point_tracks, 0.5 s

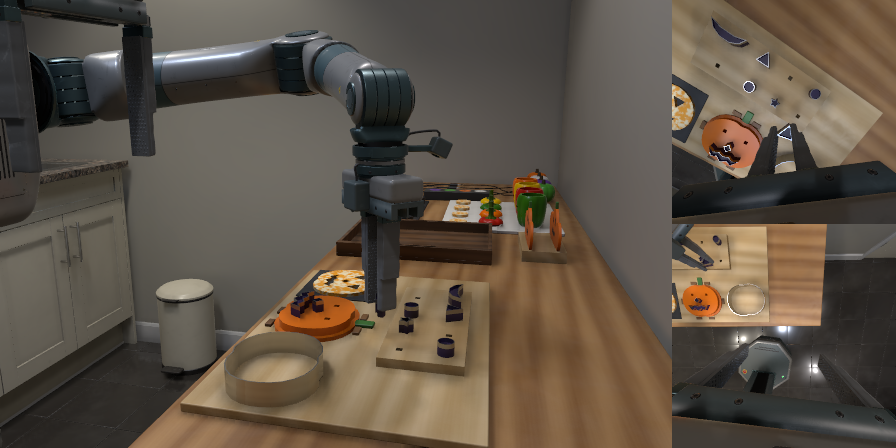R -231 -69 539, 1 98 22, -40 21 -89, 128. L 59 97 762, 2 98 22, 44 19 -88, 23. Base. Camera 352, -1 -98 -22
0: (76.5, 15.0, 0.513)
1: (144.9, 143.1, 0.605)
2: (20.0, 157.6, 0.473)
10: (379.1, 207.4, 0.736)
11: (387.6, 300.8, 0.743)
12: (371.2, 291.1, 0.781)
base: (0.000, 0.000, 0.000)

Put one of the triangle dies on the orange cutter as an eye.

0: (77.0, 14.8, 0.513)
1: (145.2, 143.0, 0.606)
2: (20.5, 157.1, 0.474)
10: (334.8, 199.4, 0.797)
11: (332.9, 283.7, 0.814)
12: (338.1, 279.5, 0.832)
